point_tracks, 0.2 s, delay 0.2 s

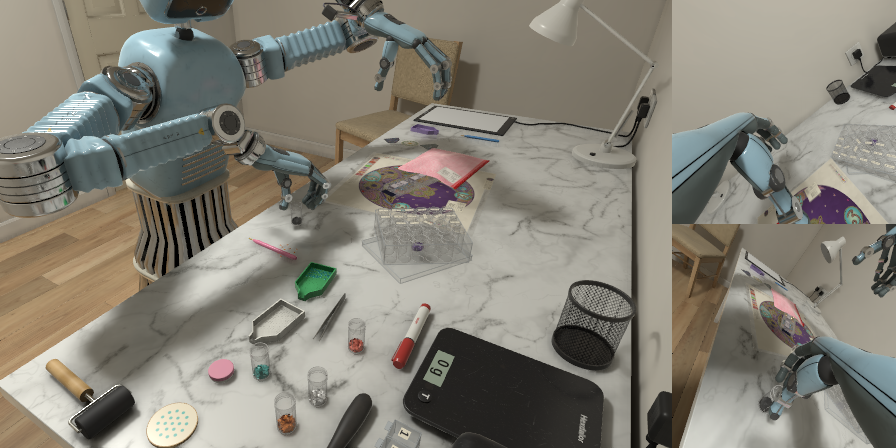R -86 -49 929, -7 88 48, 87 -18 46, 38, tips 17 62 127, 24 116 127, 6 117 127, -11 115 123, -28 118 106. L 150 -283 895, -1 86 51, -86 -26 44, 108, tips 16 -23 126, 25 -155 127, 6 -155 127, -11 -156 122, -28 -156 103. Camera 483, 1 -86 -51
0: (296.7, 147.1, 0.872)
1: (282.7, 202.6, 0.916)
2: (307.2, 198.5, 0.942)
3: (0.017, 0.062, 0.127)
4: (0.024, 0.116, 0.127)
5: (0.006, 0.117, 0.127)
6: (-0.011, 0.115, 0.123)
7: (-0.028, 0.118, 0.106)
10: (412.9, 23.7, 0.834)
11: (379.3, 83.3, 0.923)
12: (436.8, 91.1, 0.867)
13: (0.016, -0.023, 0.126)
14: (0.025, -0.155, 0.127)
15: (0.006, -0.155, 0.127)
16: (-0.011, -0.156, 0.122)
17: (-0.028, -0.156, 0.103)

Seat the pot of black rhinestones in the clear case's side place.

0: (296.8, 147.1, 0.871)
1: (285.5, 202.1, 0.918)
2: (304.6, 198.9, 0.939)
3: (0.016, 0.068, 0.126)
4: (0.024, 0.111, 0.127)
5: (0.006, 0.110, 0.127)
6: (-0.011, 0.108, 0.123)
7: (-0.028, 0.111, 0.106)
10: (413.0, 23.9, 0.834)
11: (379.4, 83.4, 0.923)
12: (436.9, 91.2, 0.867)
